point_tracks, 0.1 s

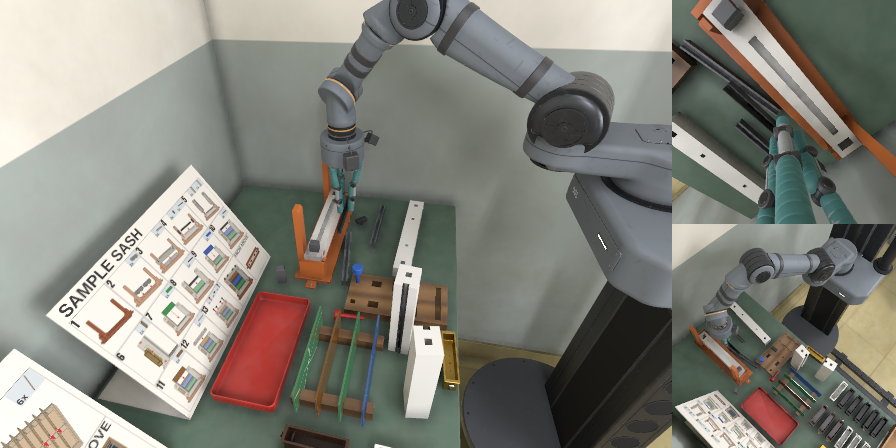R 22 -48 1001, 4 77 64, -98 -11 19, 17. Base. Camera 1468, -3 -77 -64
0: (342.1, 163.7, 0.924)
1: (350.6, 205.0, 0.997)
2: (336.6, 203.6, 1.004)
base: (0.000, 0.000, 0.000)

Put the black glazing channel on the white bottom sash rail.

0: (325.3, 165.4, 0.923)
1: (331.4, 206.3, 0.997)
2: (323.8, 205.5, 1.001)
